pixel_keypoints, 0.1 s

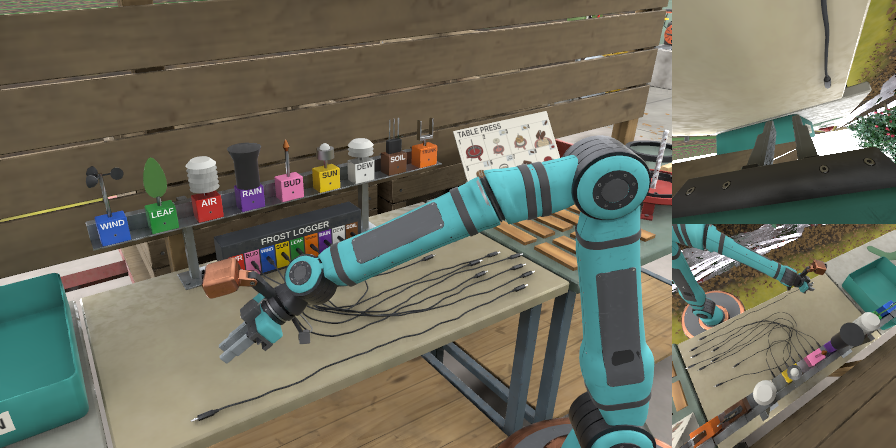R -217 252 1069, -76 64 11, 24 43 -87, 24. Camera 768, -4 -90 -44

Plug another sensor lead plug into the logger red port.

R427655469379711452385733452
